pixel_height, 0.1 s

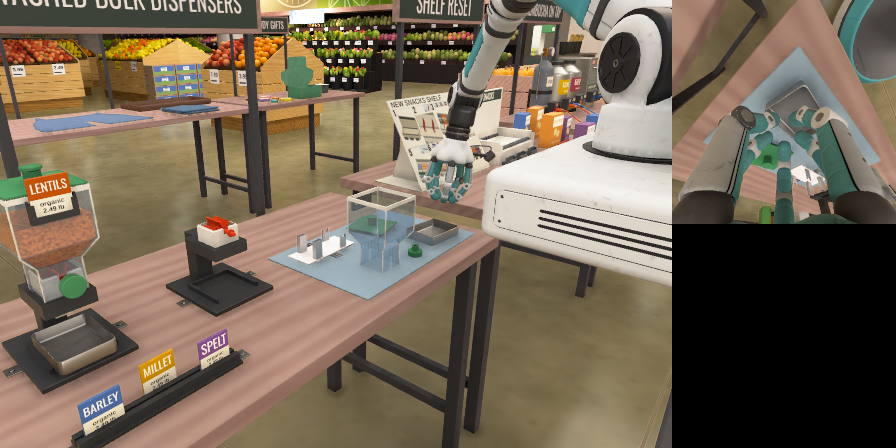R 277 383 1204, -16 98 -8, -73 -17 -66, 28, tips 0 -22 147, 21 -7 147, 13 18 147, -13 18 146, -21 -7 147. Base. Camera 480, 0 36 93, 100 1 0

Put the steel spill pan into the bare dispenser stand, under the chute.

R448204070495500499499t500500500i500500500m500500500r500500500l500500500
